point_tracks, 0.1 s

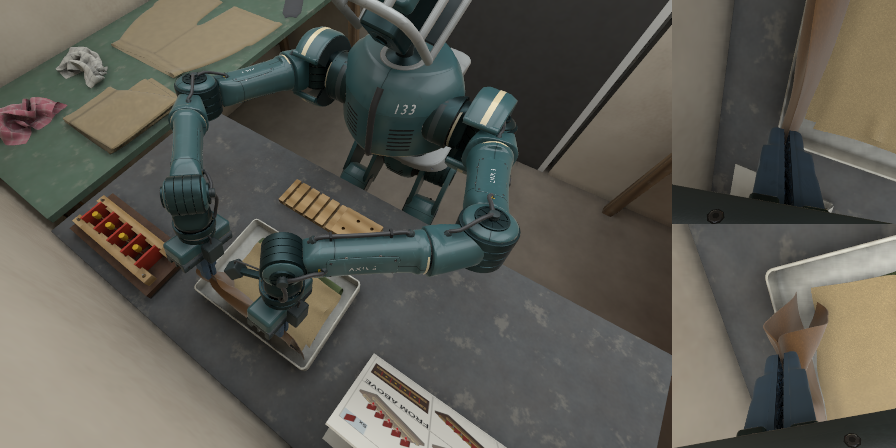R -261 96 672, -12 68 72, 56 -56 61, 3. L -103 192 608, -14 68 72, 56 -54 63, 3. Base. Camera 1576, -4 -49 -87
0: (196.2, 231.0, 0.585)
1: (202.9, 273.6, 0.665)
2: (211.7, 266.5, 0.679)
10: (280.7, 292.0, 0.522)
11: (283.6, 322.1, 0.616)
12: (275.5, 331.1, 0.601)
base: (0.000, 0.000, 0.000)

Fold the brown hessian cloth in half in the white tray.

0: (204.0, 226.7, 0.596)
1: (208.0, 270.0, 0.673)
2: (217.6, 262.3, 0.689)
10: (287.1, 286.0, 0.533)
11: (288.9, 316.5, 0.626)
12: (280.0, 326.4, 0.610)
